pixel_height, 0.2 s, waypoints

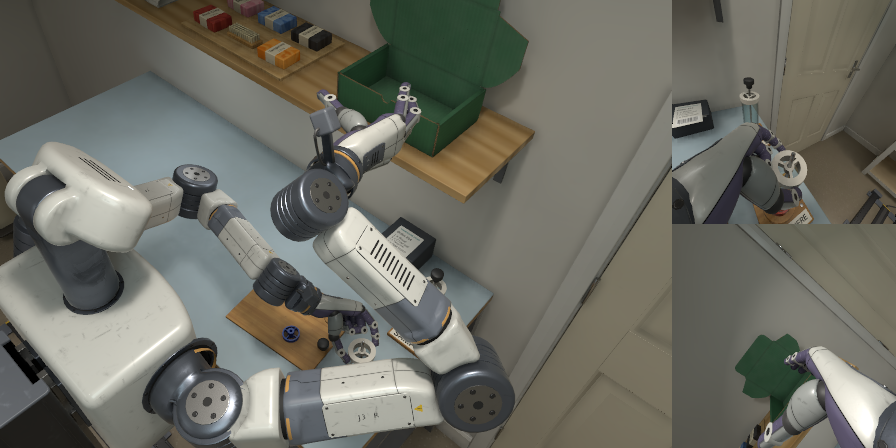R 56 444 653, -16 0 99, 99 2 16, 96, tips 15 -12 123, 21 106 124, 4 106 125, -13 107 122, -28 104 102. L 80 980 557, 37 73 -58, -84 -1 -55, 36, tips 15 -12 124, 15 -82 125, 7 -45 63, -10 -43 56, -22 -42 50. Camera 1160, 2 74 67, 100 -3 0

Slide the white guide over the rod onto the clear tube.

R364094716 L354340183501500500516t500511500i500490500m500500506r500501504l500501503
